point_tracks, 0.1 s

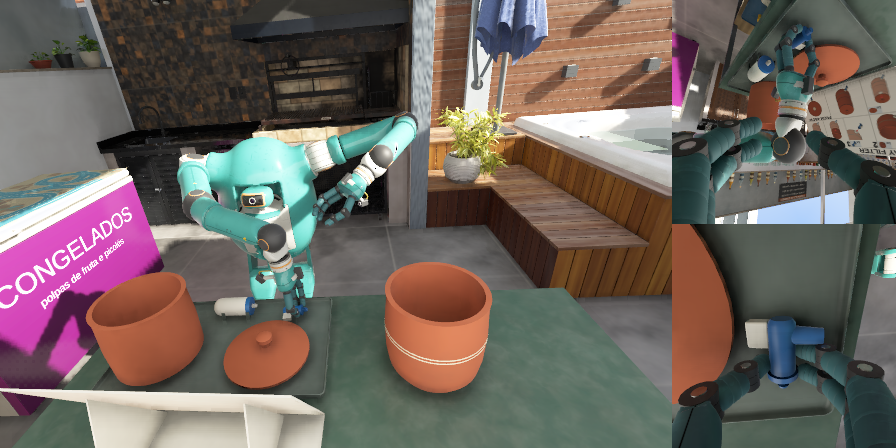R -109 236 929, 22 86 46, 5 -48 88, 21, tips 0 -20 146, 12 17 147, -12 19 147. L -32 -18 903, -68 73 -12, 54 37 -76, 40, tips 0 29 146, 12 -28 147, -12 -28 147. Base. Camera 639, -8 -89 -44
0: (284.2, 273.1, 0.874)
1: (295.3, 312.0, 0.911)
2: (297.4, 301.8, 0.947)
3: (0.000, -0.020, 0.146)
4: (0.012, 0.017, 0.147)
5: (-0.012, 0.019, 0.147)
10: (352.6, 185.2, 0.917)
11: (329.0, 220.5, 0.880)
12: (317.8, 212.6, 0.925)
13: (0.000, 0.029, 0.146)
14: (0.012, -0.028, 0.147)
15: (-0.012, -0.028, 0.147)
base: (0.000, 0.000, 0.000)

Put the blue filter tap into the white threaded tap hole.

0: (282.9, 268.4, 0.867)
1: (294.6, 305.7, 0.911)
2: (296.0, 299.7, 0.933)
3: (0.000, -0.003, 0.139)
4: (0.012, 0.006, 0.142)
5: (-0.012, 0.006, 0.142)
10: (355.0, 198.5, 0.939)
11: (329.9, 231.3, 0.896)
12: (316.6, 219.0, 0.929)
